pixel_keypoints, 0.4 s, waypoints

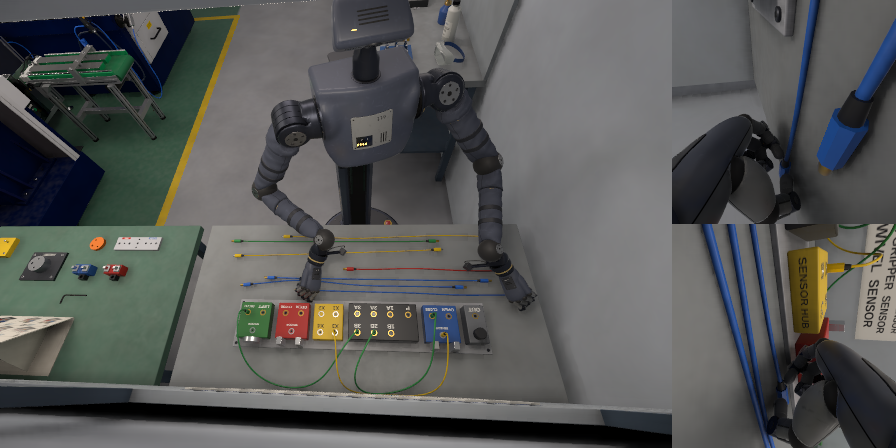R -125 243 1081, -61 51 61, 21 84 -50, 10, tips 18 29 107, 18 64 108, 7 43 74, -10 41 66, -21 39 59. L 639 244 1013, 81 32 49, 5 -87 49, 10, tips 18 -30 106, 17 -65 108, 6 -43 74, -10 -41 66, -21 -39 59. Base. Camera 1053, -8 -49 -87

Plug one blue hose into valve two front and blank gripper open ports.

R484580501464595499465602504t499504500i501494500m500500499r500500499l500500500 L667594500685601498687610503t500496500i501508500m500500500r500500500l500499499 B500500500
